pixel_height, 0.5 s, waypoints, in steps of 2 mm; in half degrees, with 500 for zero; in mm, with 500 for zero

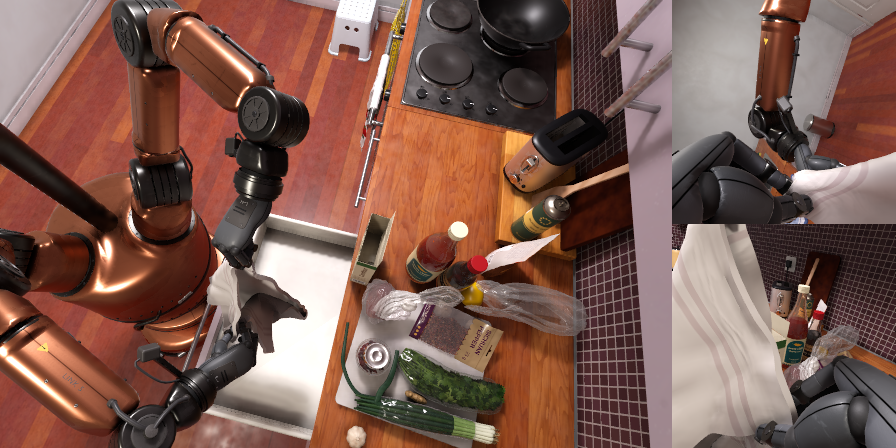R -134 691 72, -9 77 64, 98 -5 20, 1, tips 14 30 105, 17 44 106, 4 43 106, -10 38 102. L -107 546 157, 9 93 -35, 55 25 80, 0, tips 16 -33 105, 14 -46 106, 5 -38 53, -9 -36 47. Camera 1833, 5 93 37, 100 -6 0

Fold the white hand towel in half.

R230311583514490505499t501520492i499487495m500494497r500500500 L228252663492542494500t499481492i504521491m500500500r500500500
